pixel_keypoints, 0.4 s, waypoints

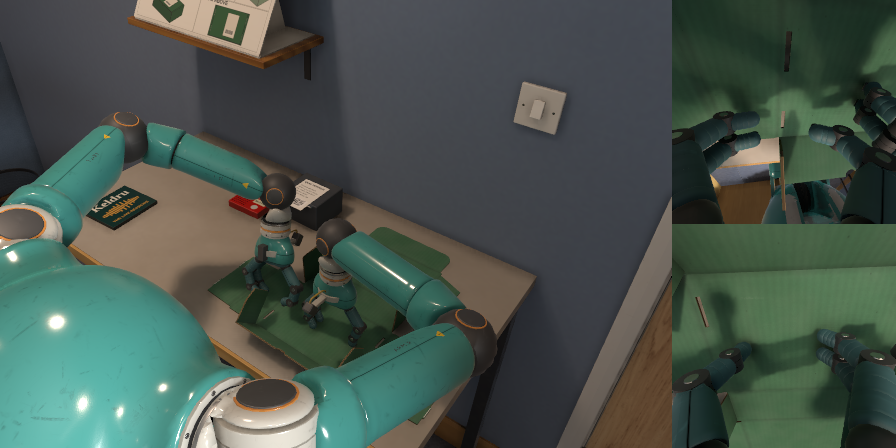R -4 210 1130, -2 78 62, -80 -39 46, 72, tips 0 -45 145, 12 44 146, -12 44 146. L -131 157 1177, -8 94 34, 79 26 -55, 48, tips 0 33 130, 12 -31 131, -12 -31 130. Base. Camera 871, 2 -79 -61

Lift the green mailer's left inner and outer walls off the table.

R497598506517680503478647506t500501501i500504502m500498500 L436513504448599508426586505t500500499i500499500m500500500
